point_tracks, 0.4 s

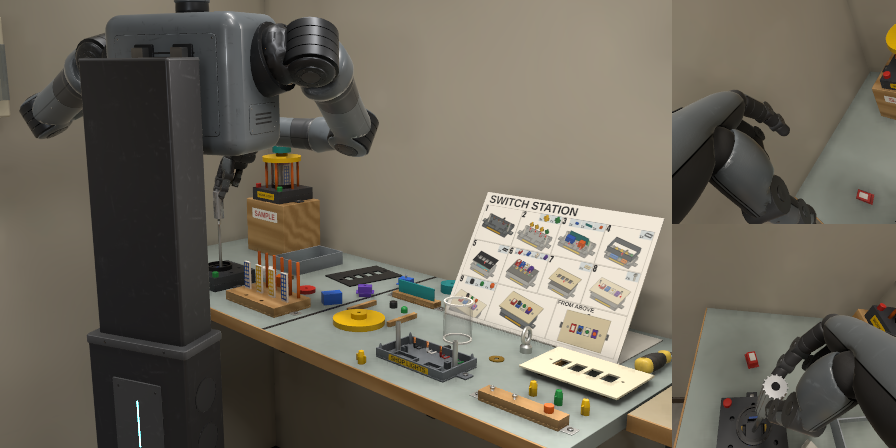R -296 -81 1970, -30 95 4, -28 -13 95, 10, tips 16 27 123, 25 63 125, 6 45 64, -14 43 57. L -416 -293 2004, 2 98 22, 25 21 -95, 52, tips 17 0 123, 28 -93 125, 6 -44 75, -13 -40 66. Base. Camera 581, -1 -98 -21
0: (233.7, 146.9, 1.965)
1: (220.8, 192.1, 1.956)
2: (219.3, 191.1, 1.985)
3: (0.016, 0.027, 0.123)
4: (0.025, 0.063, 0.125)
5: (0.006, 0.045, 0.064)
6: (-0.014, 0.043, 0.057)
10: (173.0, 64.3, 1.978)
11: (176.7, 112.0, 1.970)
12: (175.2, 110.1, 2.038)
13: (0.017, 0.000, 0.123)
14: (0.028, -0.093, 0.125)
15: (0.006, -0.044, 0.075)
16: (-0.013, -0.040, 0.066)
base: (0.000, 0.000, 0.000)

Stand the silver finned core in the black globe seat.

0: (233.8, 150.4, 1.967)
1: (220.7, 195.4, 1.963)
2: (219.6, 194.6, 1.982)
3: (0.019, 0.040, 0.120)
4: (0.024, 0.050, 0.121)
5: (0.006, 0.044, 0.064)
6: (-0.013, 0.042, 0.057)
10: (173.0, 64.2, 1.977)
11: (176.8, 112.0, 1.969)
12: (175.3, 110.1, 2.038)
16: (-0.013, -0.041, 0.066)
